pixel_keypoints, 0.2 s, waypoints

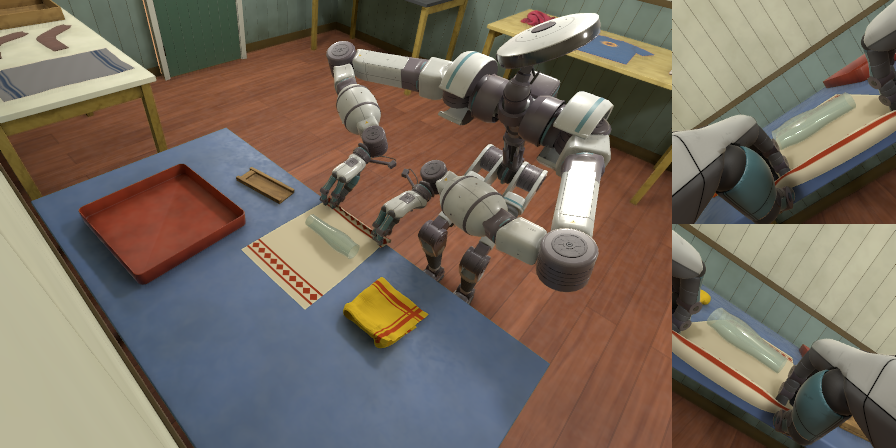R -4 -73 1309, -38 84 38, -59 9 -80, 10, tips 22 47 152, 29 70 154, 6 85 154. L 141 39 1214, -39 84 38, 59 -9 80, 10, tips 22 -47 151, 30 -73 153, 6 -82 154. Base. Camera 877, 8 -71 -70

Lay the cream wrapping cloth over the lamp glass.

R512419501499466498496466504t501507498i500494498m500500500 L561468501545516498542517504t500499500i499503499m500501500 B500500500
